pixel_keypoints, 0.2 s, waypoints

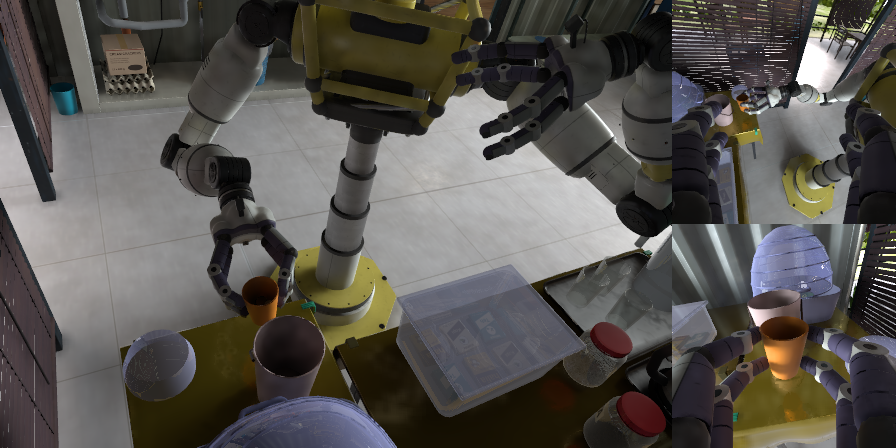R -162 159 986, 30 85 -44, -95 21 -25, 65, tips 29 -44 234, 29 46 234, -29 40 234, -29 -39 234. L 284 -247 920, -94 26 24, -6 -78 62, 202, tips 29 117 235, 29 -117 234, -29 -117 234, -29 117 234. Camera 932, 15 -73 -67

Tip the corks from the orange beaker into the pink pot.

R412563550437627547406637546t500507498i500489498m500490498r500511497 L701286500626269500654371500
